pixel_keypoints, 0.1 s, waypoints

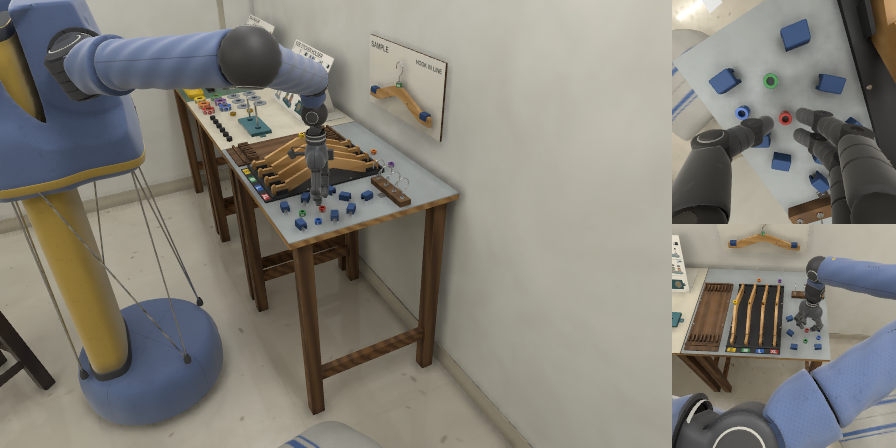R -52 -89 1572, 3 84 54, 8 -54 84, 26, tips 0 -25 176, 15 24 178, -15 24 179. Base. Camera 1651, -4 -84 -54

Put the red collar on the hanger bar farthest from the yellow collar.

R482412507484468509485459504t500500500i500499500m500500500 B500500500
